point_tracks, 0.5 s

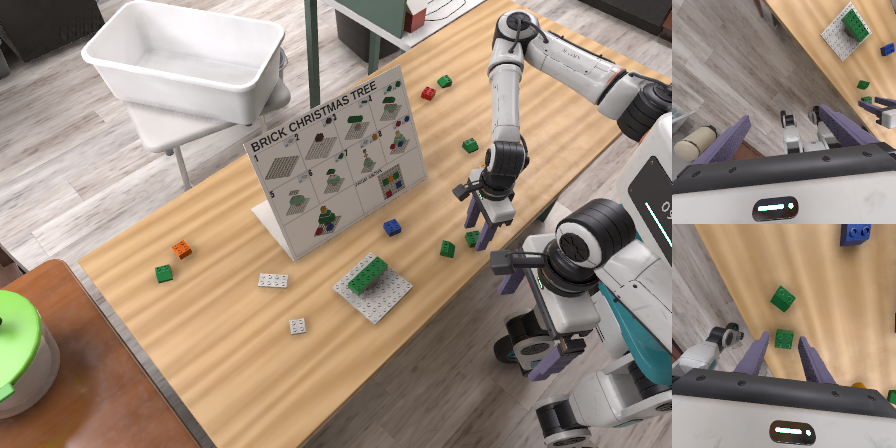R 326 25 1172, 0 58 82, -23 -79 56, 54. L 282 159 758, 0 58 82, -13 -81 57, 128. Base. Camera 1001, 0 -58 -82
0: (487.1, 202.2, 1.075)
1: (480.8, 246.8, 1.151)
2: (468.6, 221.1, 1.193)
10: (549.4, 291.2, 0.660)
11: (505.9, 285.0, 0.800)
12: (539.5, 376.5, 0.716)
base: (0.000, 0.000, 0.000)

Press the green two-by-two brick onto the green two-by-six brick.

0: (486.3, 204.4, 1.081)
1: (480.0, 248.5, 1.158)
2: (467.8, 222.9, 1.200)
10: (549.4, 291.6, 0.660)
11: (505.8, 285.2, 0.800)
12: (539.5, 376.7, 0.716)
